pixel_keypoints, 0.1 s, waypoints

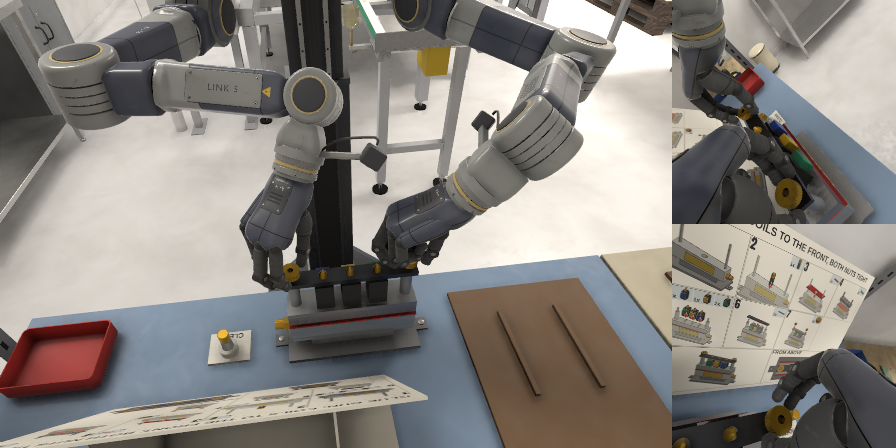R -65 66 587, 5 73 68, -54 60 -59, 30, tips 16 24 125, 24 69 126, 7 69 125, -9 40 66, -21 39 59. L 107 47 597, 4 72 69, 100 2 -9, 30, tips 15 -24 125, 23 -69 125, 6 -69 125, -10 -40 66, -21 -39 59. Base. Camera 1483, -4 -72 -69

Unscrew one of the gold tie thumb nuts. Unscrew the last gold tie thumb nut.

R443472501466557490442576515t499507500i500494500m500495500r500500500l500500500 L580450498586553489559540507t500494500i500504500m500505500r500500500l500500500 B500500500
